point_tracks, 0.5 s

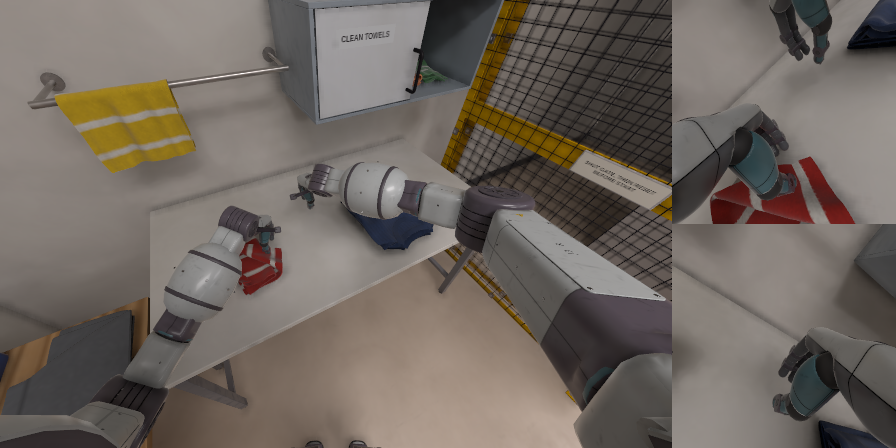R -113 -95 962, -6 54 84, -37 -79 49, 32, tips 21 32 153, 30 84 155, 6 84 155. L -255 72 902, 1 70 71, 10 71 -70, 43, tips 21 -26 153, 30 -90 155, 6 -89 155. Base. Head 0 48. Camera 760, 0 -67 -74
0: (305.4, 178.3, 0.861)
1: (308.8, 204.1, 0.949)
2: (304.8, 194.5, 0.974)
3: (0.021, 0.032, 0.153)
4: (0.030, 0.084, 0.155)
5: (0.006, 0.084, 0.155)
10: (259.9, 219.2, 0.817)
11: (266.4, 248.5, 0.880)
12: (268.1, 235.8, 0.924)
13: (0.021, -0.026, 0.153)
14: (0.030, -0.090, 0.155)
15: (0.006, -0.089, 0.155)
base: (0.000, 0.000, 0.000)
head: (-0.001, 0.836)

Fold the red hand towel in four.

0: (305.4, 178.4, 0.861)
1: (308.8, 204.1, 0.949)
2: (304.7, 194.5, 0.974)
3: (0.021, 0.031, 0.153)
10: (261.2, 222.5, 0.830)
11: (267.4, 251.2, 0.893)
12: (269.0, 238.5, 0.937)
13: (0.021, -0.027, 0.153)
14: (0.030, -0.089, 0.155)
